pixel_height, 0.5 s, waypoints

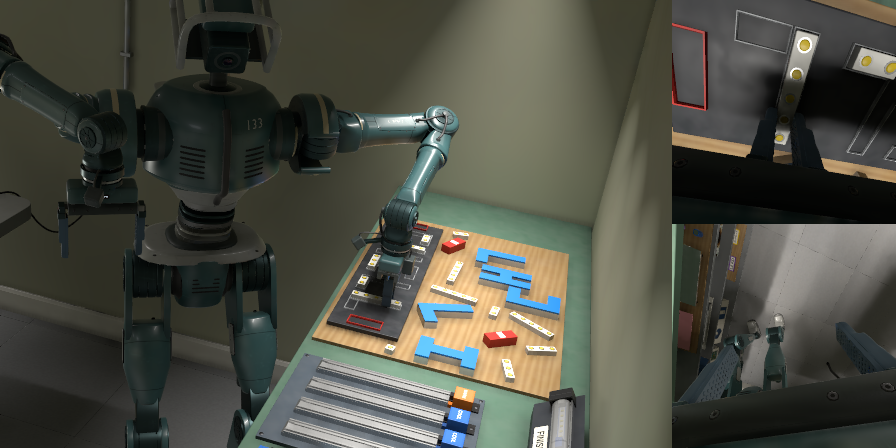R -320 689 1294, 0 100 0, -95 0 -32, 110. L 231 935 1662, 1 100 1, 27 -1 96, 17. Base. Camera 977, 5 42 91, 99 -12 0

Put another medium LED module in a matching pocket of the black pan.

R101247288 L387297043500500501511 B500500500
